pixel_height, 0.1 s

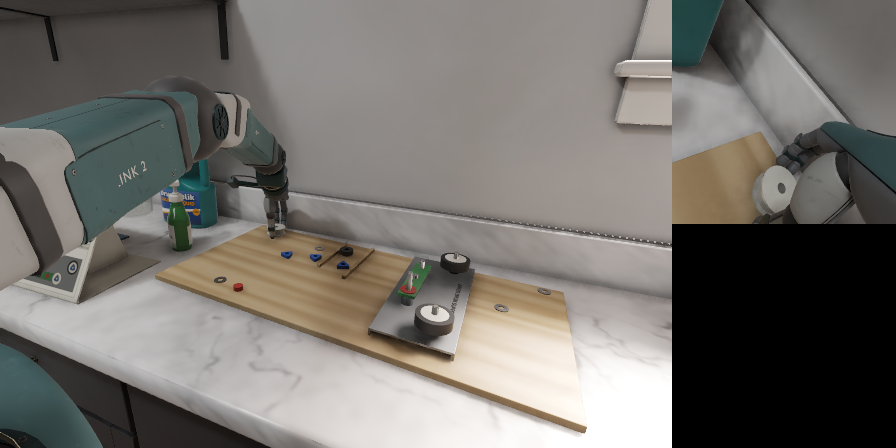R -148 335 892, 0 100 0, 10 0 99, 58, tips 15 10 124, 24 84 125, 6 84 125. Base. Camera 362, 1 34 94, 100 -3 0

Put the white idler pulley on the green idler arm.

R275227027500500500490t500505500i500495500m500495500 B500500500
